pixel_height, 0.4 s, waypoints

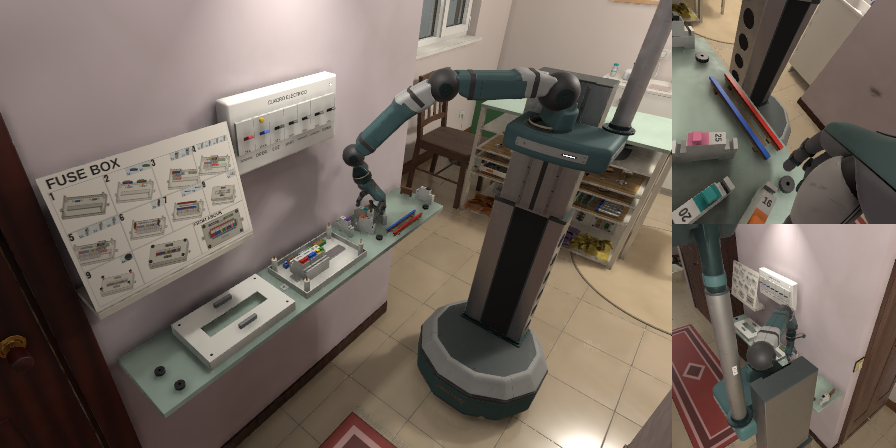R 146 831 1342, -18 95 24, 90 26 -36, 52, tips 15 1 125, 15 93 126, 6 44 74. Base. Camera 936, 1 56 83, 100 -3 0

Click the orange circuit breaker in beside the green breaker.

R367220054501501499501t500500500i500500500m500500499
